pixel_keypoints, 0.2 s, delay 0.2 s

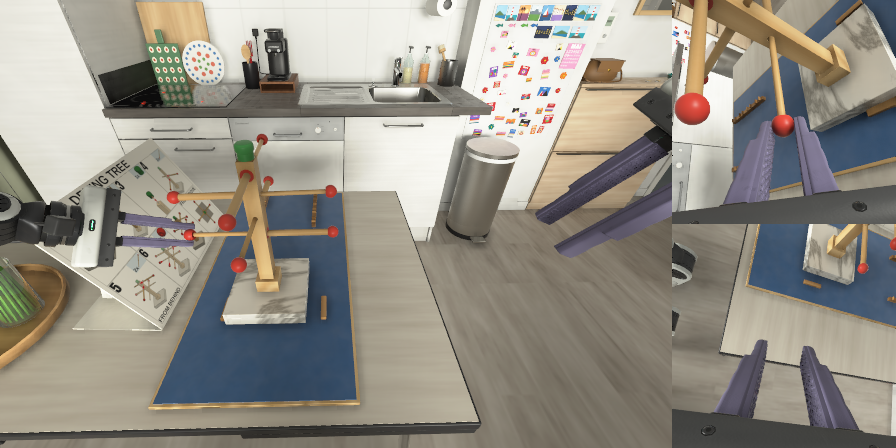R 257 6 341, -48 57 67, -4 -77 63, 36. L -300 22 598, 68 11 73, 1 99 -16, 22. Base. Head 0 36. Camera 554, 0 -81 -59

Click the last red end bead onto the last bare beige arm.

R854392500736537500711479500 L269504496342522500344506494 B500500500
